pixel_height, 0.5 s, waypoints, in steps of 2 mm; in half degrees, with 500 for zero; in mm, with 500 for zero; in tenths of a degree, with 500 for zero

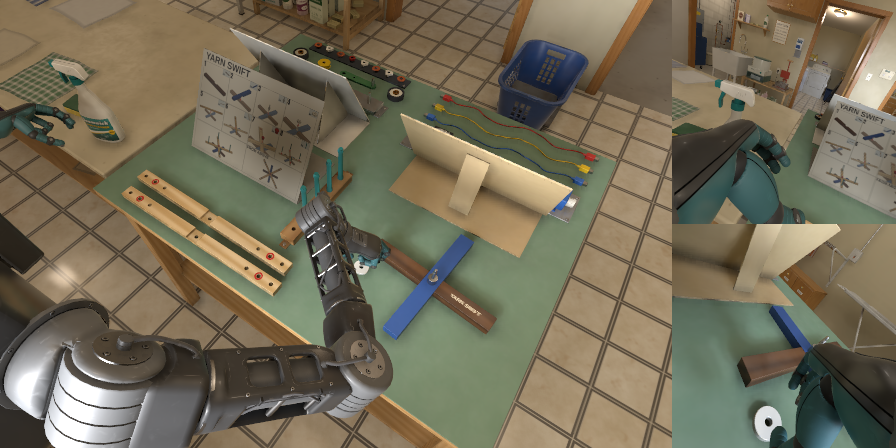R 67 907 526, 1 100 1, 100 0 -8, 31, tips 16 15 107, 16 78 108, 6 44 75, -10 40 67. L -678 720 782, 77 64 2, 2 1 -100, 52, tips 15 -13 125, 24 -80 126, 6 -80 125, -10 -40 66. Base. Camera 1751, 0 82 57, 100 0 0

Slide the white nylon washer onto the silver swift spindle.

R360269398499500500501t500500500i500500500m500499499r500501499 L062131516500500500501t500500500i500500500m500500500r500500500 B500500500
